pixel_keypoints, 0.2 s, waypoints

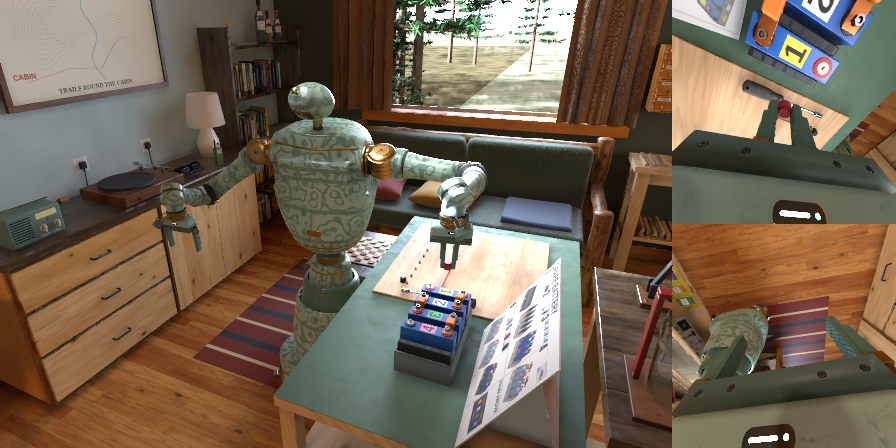R -564 80 1676, 5 87 49, -93 -14 34, 110. L 316 112 1265, 1 91 41, -97 -8 21, 19. Base. Camera 802, -2 -91 -41

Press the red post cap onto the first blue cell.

R342489500364535500335527500 L597514470590571470597573470 B499500500
